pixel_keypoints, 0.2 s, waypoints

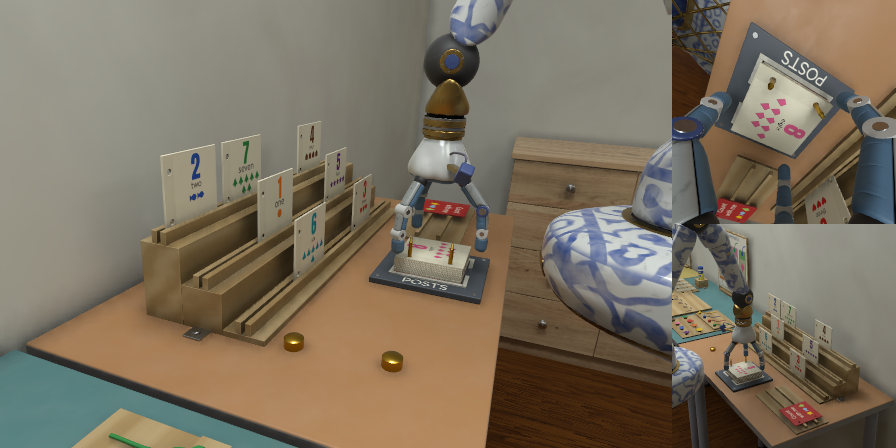R 147 17 732, -4 95 31, -93 -15 34, 128, tips 0 -72 147, 62 36 147, -62 36 147. Base. Camera 301, 5 -95 -31

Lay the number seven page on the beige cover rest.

R592354479630485481539465479t500507500i495498500m504498500 B500500500
